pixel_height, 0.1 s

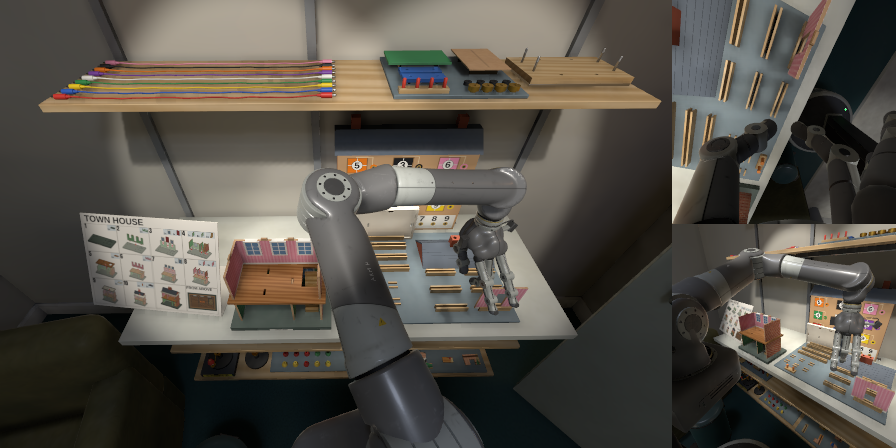R 366 699 523, 3 100 -9, 33 -9 -94, 18, tips 0 -22 176, 30 125 157, 0 20 178, -30 124 157. Base. Camera 890, 0 70 72, 100 0 0

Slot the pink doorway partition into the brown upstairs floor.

R485276177501514499501t500500500i500500500m500500500r500500500 B500500500
